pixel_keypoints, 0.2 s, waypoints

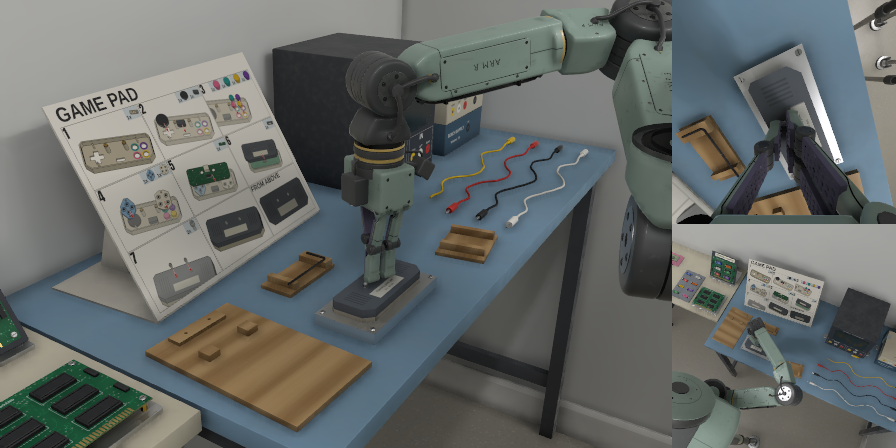R 53 55 945, 0 91 41, 54 34 -77, 5. Base. Camera 487, 0 -91 -41

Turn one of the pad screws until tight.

R541436501534557499543565503 B500500500
